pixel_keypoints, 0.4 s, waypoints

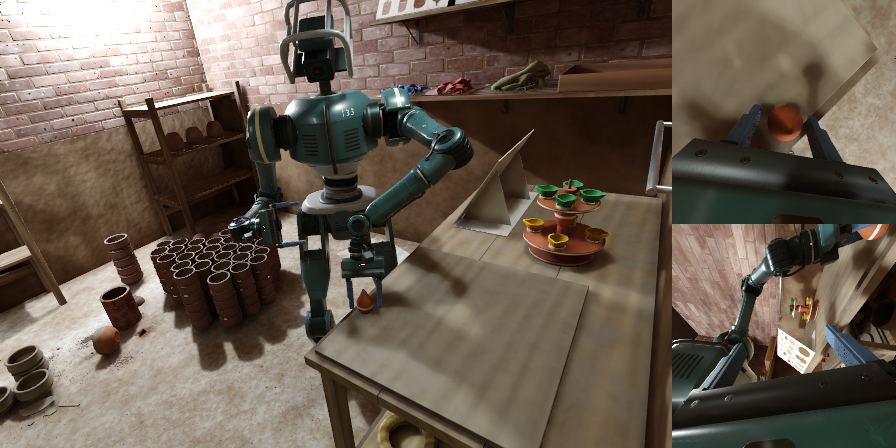R -115 -3 1144, 95 -13 -28, 15 98 8, 110. L 78 209 980, 8 100 5, -99 7 13, 62. Base. Camera 655, -13 -89 -43

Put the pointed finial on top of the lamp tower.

R427504500 L525549501518617499539615502 B500500500
